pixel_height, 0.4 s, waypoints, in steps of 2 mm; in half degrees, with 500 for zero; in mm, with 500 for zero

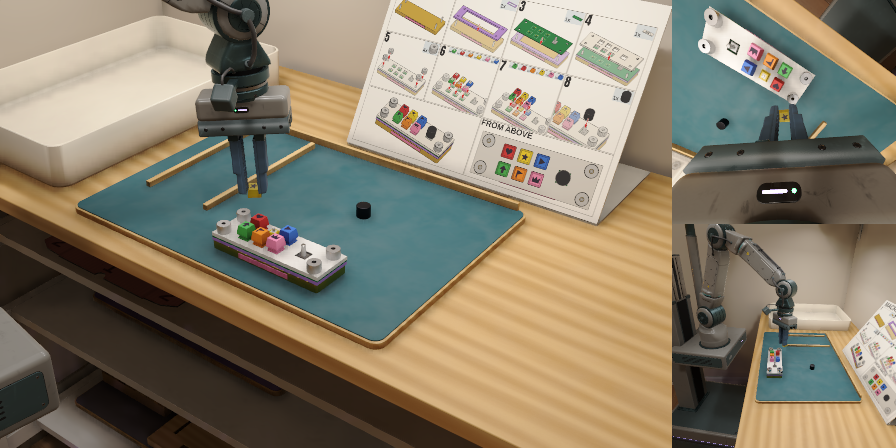R -109 563 1038, 6 100 -7, -100 6 3, 14. Camera 1428, 0 52 86, 100 0 0

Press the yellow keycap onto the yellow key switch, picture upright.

R271198432482413497496
